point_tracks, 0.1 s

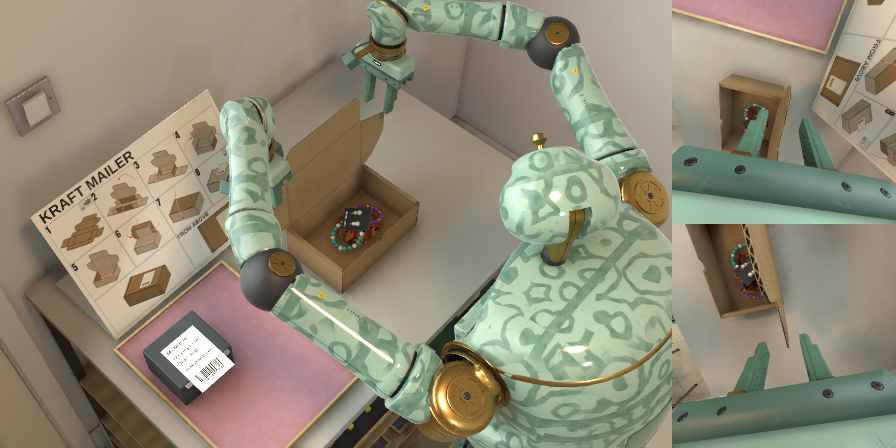R 85 -243 1689, -8 66 75, -74 -54 40, 39. L -125 -57 1554, 8 52 85, -74 -54 40, 40. Base. Camera 1463, 0 -59 -81
0: (385.1, 50.6, 1.599)
1: (389.4, 107.1, 1.677)
2: (366.5, 92.7, 1.701)
10: (255.5, 153.0, 1.451)
11: (254.7, 183.1, 1.566)
12: (278.1, 200.5, 1.542)
base: (0.000, 0.000, 0.000)

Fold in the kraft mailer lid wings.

0: (381.8, 59.2, 1.618)
1: (384.8, 113.5, 1.698)
2: (365.6, 101.5, 1.718)
10: (256.4, 159.0, 1.473)
11: (257.7, 189.7, 1.586)
12: (277.0, 204.0, 1.565)
